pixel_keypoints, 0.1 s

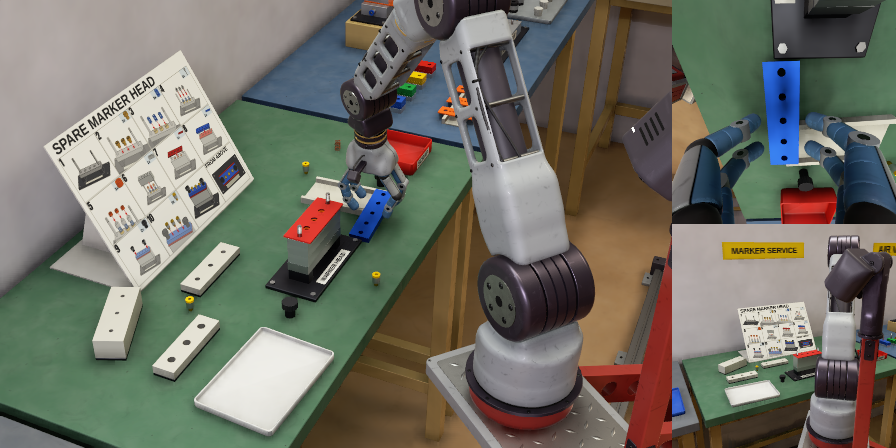R 73 -44 1906, 6 73 68, -91 -23 34, 49, tips 19 -33 146, 18 32 147, -18 32 147, -18 -33 147. Base. Camera 1078, 0 -83 -56

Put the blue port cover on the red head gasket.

R534399503552477504522466502t500500500i500499500m500499500r500499500 B500500500
